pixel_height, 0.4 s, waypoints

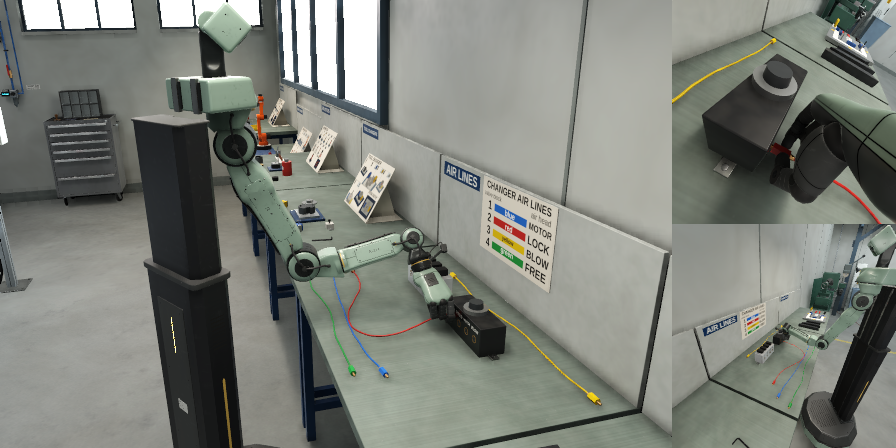R 310 812 1486, 17 98 11, 27 6 -96, 1, tips 24 40 128, 24 68 131, 8 54 75, -14 52 67. Base. Camera 848, -1 32 95, 100 3 0

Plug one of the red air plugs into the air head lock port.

R448317036502499493499t503520489i504483490m500500500r500500500 B500500500
